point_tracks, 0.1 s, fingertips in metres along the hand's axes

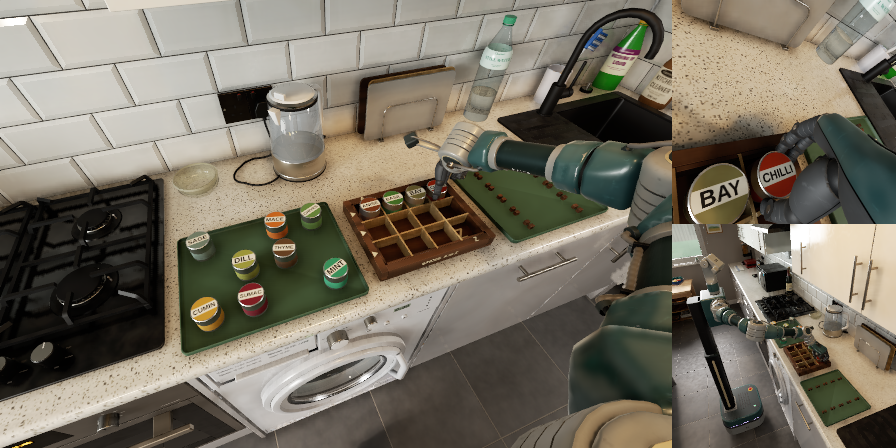R 268 -98 805, -1 65 76, 40 -69 60, 48, tips 15 12 124, 24 76 126, 6 74 125, -10 43 56, -22 42 51. Base. Head -20 49. Camera 1507, 0 -66 -75
0: (451.9, 146.8, 0.714)
1: (435.3, 193.7, 0.784)
2: (440.6, 177.5, 0.825)
3 thumb: (0.015, 0.012, 0.124)
4 index: (0.024, 0.076, 0.126)
5 middle: (0.006, 0.074, 0.125)
6 ring: (-0.010, 0.043, 0.056)
7 little: (-0.022, 0.042, 0.051)
base: (0.000, 0.000, 0.000)
head: (-0.350, 0.848)

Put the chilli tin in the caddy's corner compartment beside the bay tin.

0: (451.8, 146.3, 0.714)
1: (434.9, 194.1, 0.782)
2: (440.8, 176.4, 0.827)
3 thumb: (0.015, 0.008, 0.125)
4 index: (0.024, 0.081, 0.126)
5 middle: (0.006, 0.078, 0.125)
7 little: (-0.021, 0.041, 0.052)
